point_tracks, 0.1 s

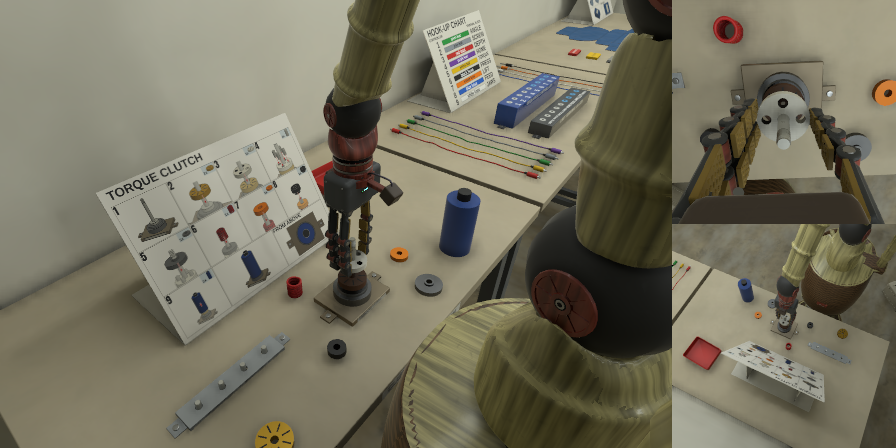R 30 54 802, 2 80 60, 66 -47 59, 53. Base. Camera 638, -2 -80 -60
0: (351.6, 198.2, 0.730)
1: (338.4, 262.7, 0.781)
2: (363.6, 242.6, 0.824)
base: (0.000, 0.000, 0.000)

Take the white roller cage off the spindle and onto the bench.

0: (352.0, 176.2, 0.704)
1: (340.0, 243.3, 0.757)
2: (363.1, 225.8, 0.796)
